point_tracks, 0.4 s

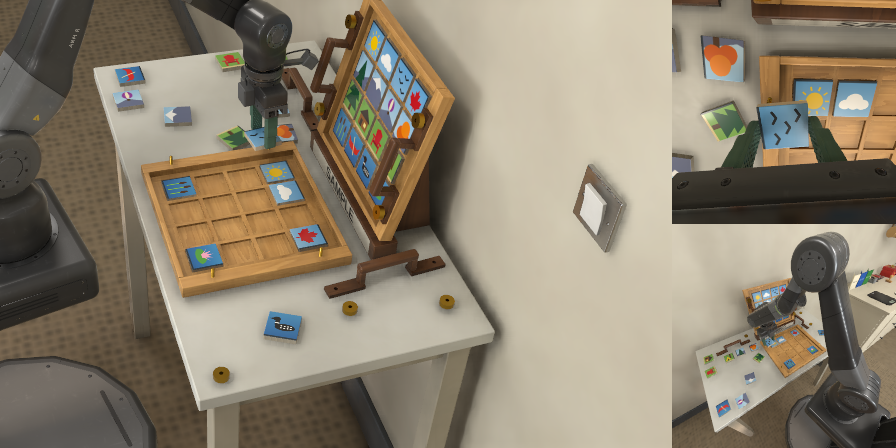R -136 -172 1836, -6 75 66, 44 61 -65, 53. Base. Camera 2019, 8 -74 -67
0: (263.1, 77.2, 1.757)
1: (254.6, 120.7, 1.860)
2: (270.0, 142.3, 1.813)
base: (0.000, 0.000, 0.000)

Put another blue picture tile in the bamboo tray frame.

0: (279.3, 100.0, 1.710)
1: (282.0, 144.6, 1.813)
2: (275.0, 165.1, 1.765)
